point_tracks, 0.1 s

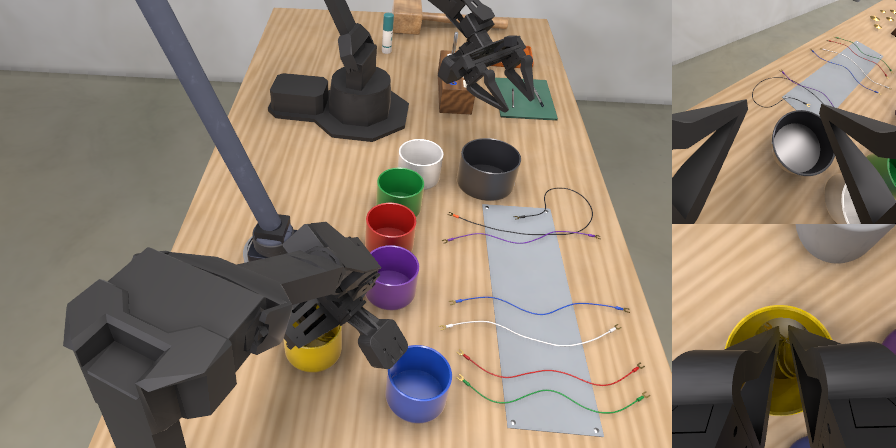R -41 137 807, -30 46 83, 65 -53 54, 8. L 310 -213 1005, 47 88 -9, -80 38 -47, 66. Camera 706, 0 -72 -70
0: (331.4, 289.4, 0.707)
1: (298.7, 327.7, 0.799)
2: (312.5, 315.1, 0.814)
10: (480.1, 40.7, 1.015)
11: (497.7, 106.9, 0.984)
12: (530.0, 93.0, 1.025)

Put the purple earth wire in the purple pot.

0: (330.4, 289.4, 0.704)
1: (295.6, 329.9, 0.794)
2: (311.3, 316.0, 0.811)
10: (480.1, 40.8, 1.015)
11: (497.7, 106.9, 0.985)
12: (530.0, 93.0, 1.025)
